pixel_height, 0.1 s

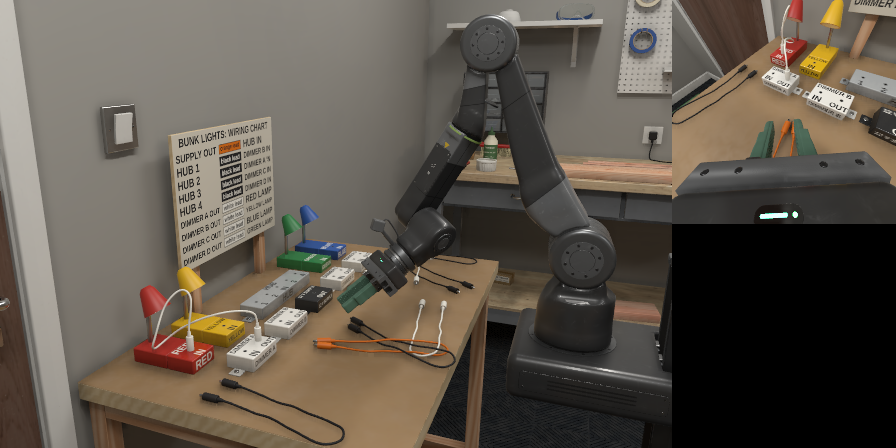R 18 470 1099, -78 59 -21, -25 0 97, 27. Base. Camera 567, 0 27 96, 100 1 0

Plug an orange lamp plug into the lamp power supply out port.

R349311072500522500500 B500500500
